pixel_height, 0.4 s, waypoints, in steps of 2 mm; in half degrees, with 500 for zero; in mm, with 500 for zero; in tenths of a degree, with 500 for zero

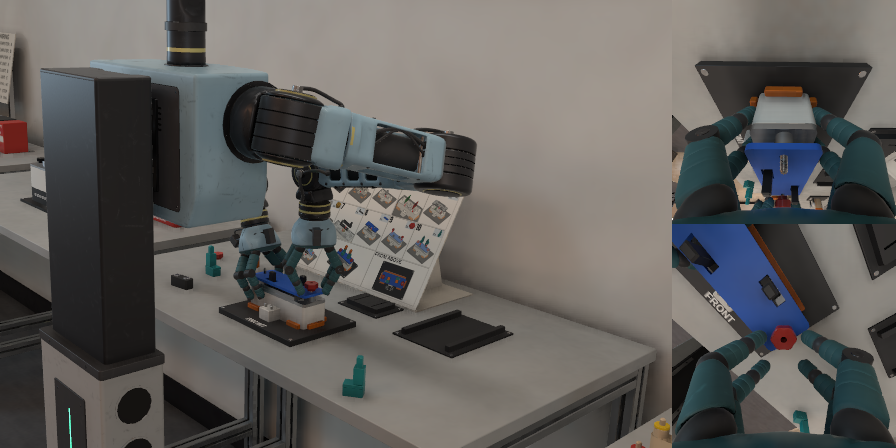R -27 503 1502, 0 100 1, 99 0 13, 35, tips 19 -25 131, 19 26 131, -19 24 131, -19 -24 131. L -119 554 1619, 23 94 -25, 74 0 68, 52, tips 18 34 130, 19 -34 131, -19 -34 131, -19 34 131. Base. Camera 1422, 1 25 97, 100 -4 0

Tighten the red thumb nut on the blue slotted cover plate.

R320282460499369500499t500500499i500500500m500500500r500500500 L267288434500500500485t500479495i500531491m500531491r500471492 B500500500
